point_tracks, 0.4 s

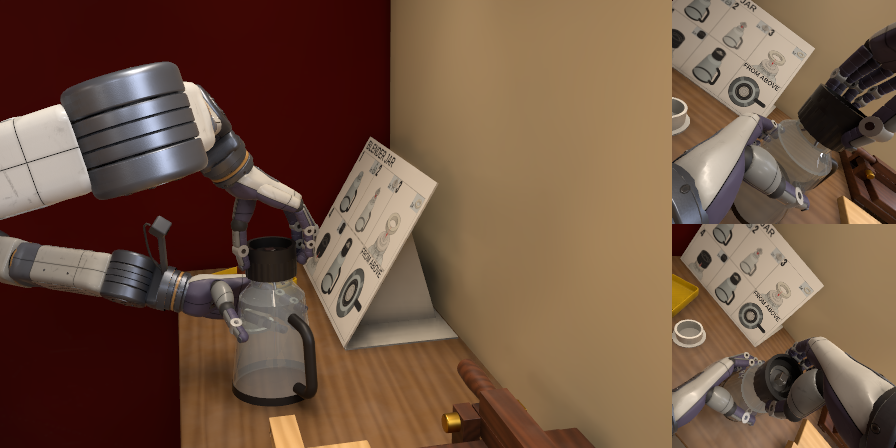R -90 44 1051, 0 96 29, 87 -15 48, 64, tips 16 9 125, 21 89 126, 3 87 125, -13 82 122, -28 85 109. L -90 139 1089, 72 49 -49, -65 23 -73, 96, tips 16 14 122, 21 -100 126, 4 -98 126, -12 -99 122, -28 -94 108. Base. Camera 541, -2 -96 -29
0: (266.9, 169.5, 1.017)
1: (241.4, 259.8, 1.031)
2: (296.6, 249.6, 1.071)
3: (0.016, 0.009, 0.125)
4: (0.021, 0.089, 0.126)
5: (0.003, 0.087, 0.125)
6: (-0.013, 0.082, 0.122)
7: (-0.028, 0.085, 0.109)
10: (217.5, 276.4, 1.147)
11: (242.0, 334.2, 1.047)
12: (299.5, 307.9, 1.131)
13: (0.016, 0.014, 0.122)
14: (0.021, -0.100, 0.126)
15: (0.004, -0.098, 0.126)
16: (-0.012, -0.099, 0.122)
17: (-0.028, -0.094, 0.108)
base: (0.000, 0.000, 0.000)

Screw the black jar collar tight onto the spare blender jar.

0: (268.0, 169.3, 1.020)
1: (249.8, 251.4, 1.067)
2: (293.3, 256.9, 1.042)
3: (0.022, 0.054, 0.113)
4: (0.020, 0.065, 0.124)
5: (0.004, 0.076, 0.124)
6: (-0.013, 0.081, 0.122)
10: (217.5, 276.9, 1.148)
11: (245.5, 333.3, 1.052)
12: (296.6, 309.7, 1.128)
13: (0.013, -0.025, 0.126)
14: (0.021, -0.079, 0.130)
15: (0.004, -0.085, 0.125)
16: (-0.012, -0.093, 0.123)
17: (-0.028, -0.092, 0.108)
